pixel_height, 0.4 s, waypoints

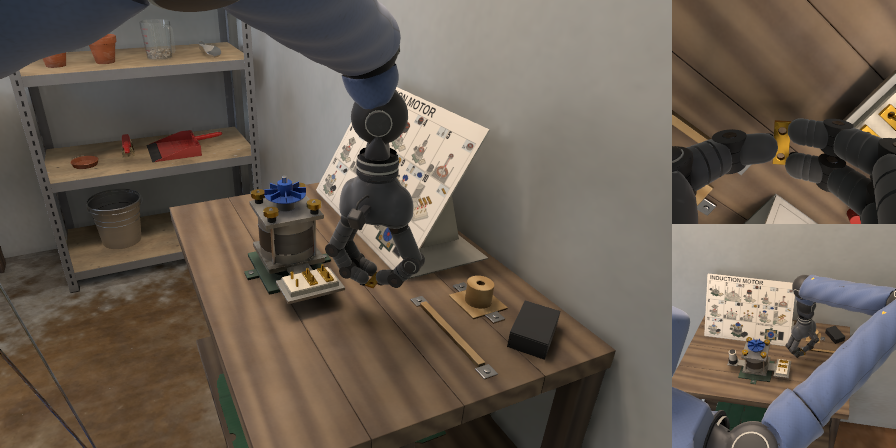R 61 471 699, 1 100 -1, -88 1 48, 7, tips 0 -17 159, 15 12 160, -15 12 160. Base. Camera 542, 0 47 88, 100 0 0

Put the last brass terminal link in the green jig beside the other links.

R326265086500441501493t500505497i500496498m500496498 B500500500
